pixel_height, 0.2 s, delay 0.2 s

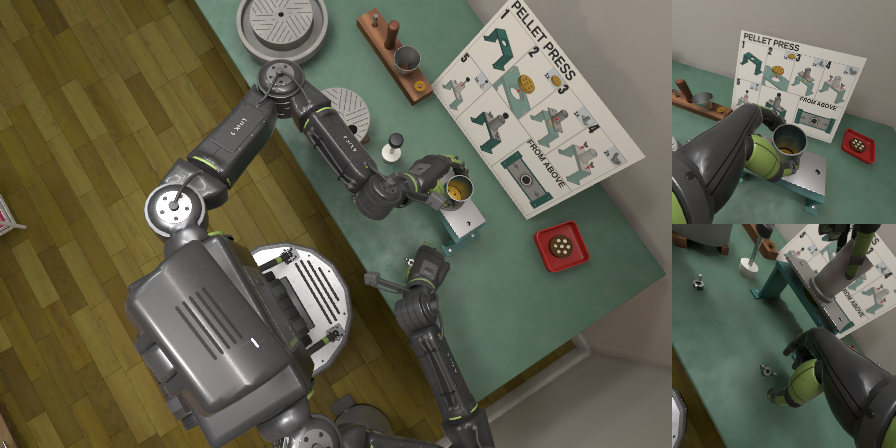R 187 1050 59, 1 100 2, 47 -2 88, 40, tips 15 9 124, 15 84 126, 6 43 74, -10 40 66, -21 39 59. L 248 913 205, 63 73 -25, -38 0 -93, 48, tips 15 -16 124, 23 -79 125, 5 -79 125, -11 -43 56, -22 -42 51. Base. Camera 1106, 0 99 14, 100 0 0

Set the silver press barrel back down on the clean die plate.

R415263056500500500501t500500500m500500500l500500501 L453190185500500500485t505466491i498518497m500516496r500500500l501500501 B500500500
